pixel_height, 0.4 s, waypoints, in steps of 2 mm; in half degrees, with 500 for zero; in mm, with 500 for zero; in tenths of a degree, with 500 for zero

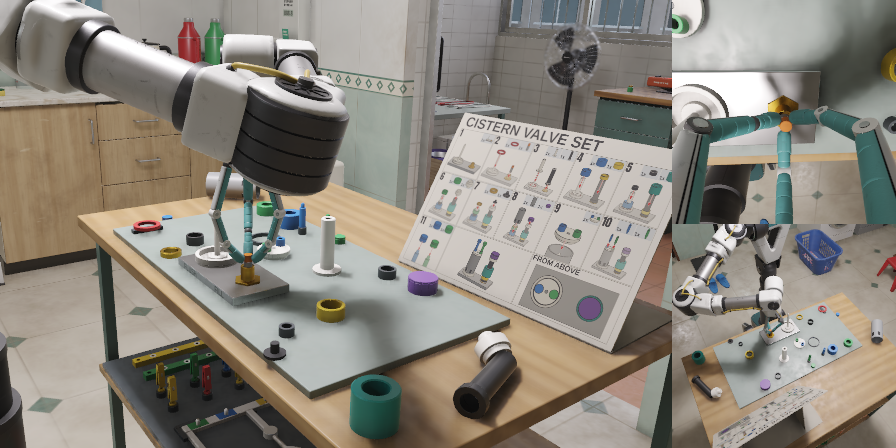R -125 367 963, 1 100 -7, 11 -7 -99, 11, tips 0 -10 199, 11 6 200, -11 7 200. Base. Camera 1240, 1 31 95, 100 -3 0

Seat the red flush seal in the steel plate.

R246237450500500500520t500487500i510506500m490506500 B500500500
